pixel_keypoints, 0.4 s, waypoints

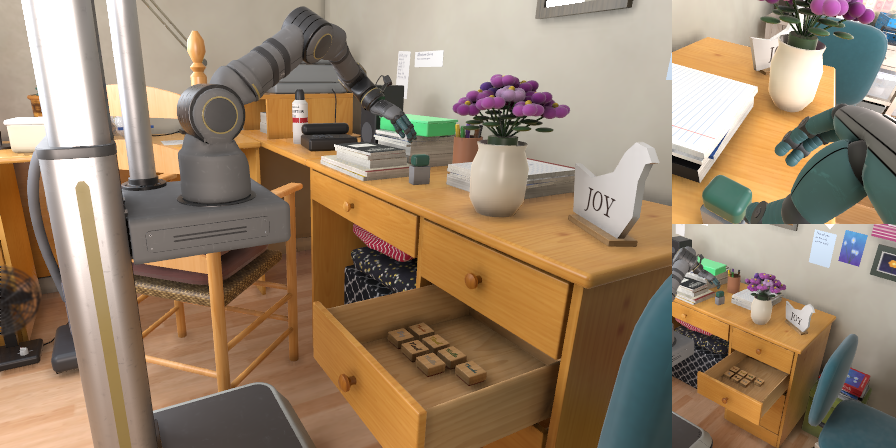R 187 -232 1224, 53 73 42, 31 29 -90, 45, tips 13 11 104, 18 68 105, 3 69 105. Camera 587, 0 -95 -30

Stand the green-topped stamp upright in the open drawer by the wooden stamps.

R561346529577397528589405522t499500500i500500500m500500500
